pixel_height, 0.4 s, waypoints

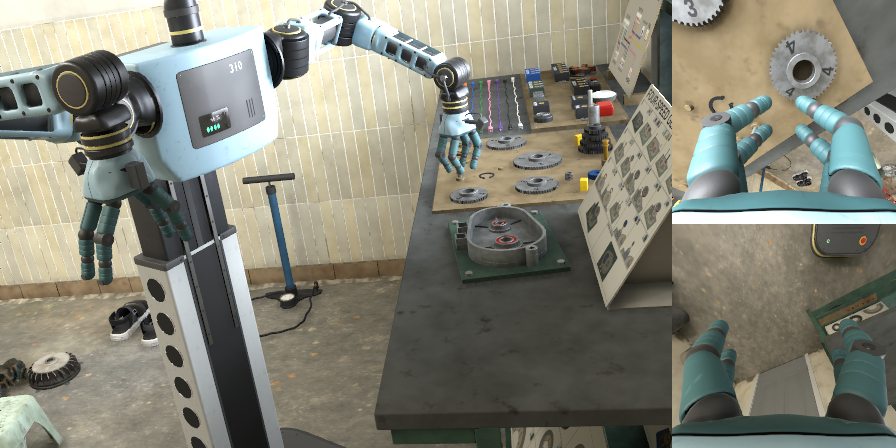R -317 362 905, 0 100 0, 62 0 78, 112, tips 19 -66 131, 19 66 131, -19 66 131, -19 -66 131. L 207 603 1745, 0 100 0, -79 0 -61, 24, tips 19 20 131, 19 -20 131, -19 -21 131, -19 22 131. Base. Camera 677, -6 37 93, 99 16 0

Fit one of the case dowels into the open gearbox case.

R137249315 L451159061501476500496t500499501i500502500m500502500r500498500 B500500500
